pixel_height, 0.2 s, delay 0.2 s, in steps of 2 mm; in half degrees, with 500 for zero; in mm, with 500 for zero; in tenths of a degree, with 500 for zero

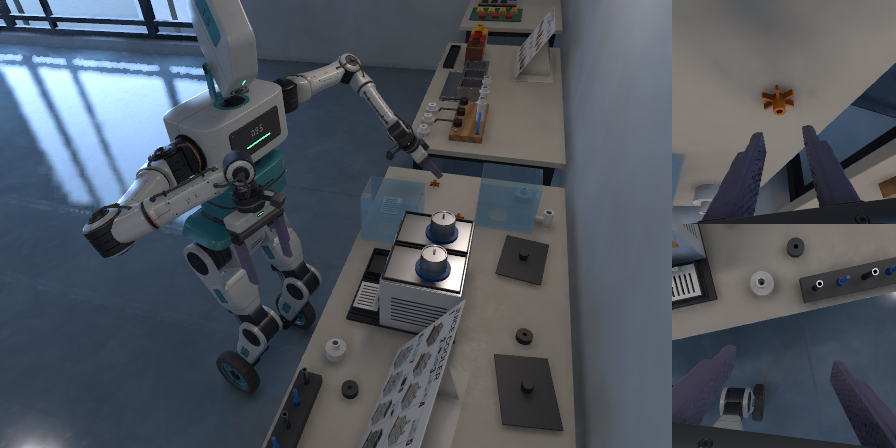R -203 773 803, 11 99 -10, -63 0 -77, 100. L 320 1028 1541, 60 79 15, -24 0 97, 40. Base. Camera 1809, -4 63 77, 100 6 0

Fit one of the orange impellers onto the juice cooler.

R270264518 L435178375500500500500 B500500500
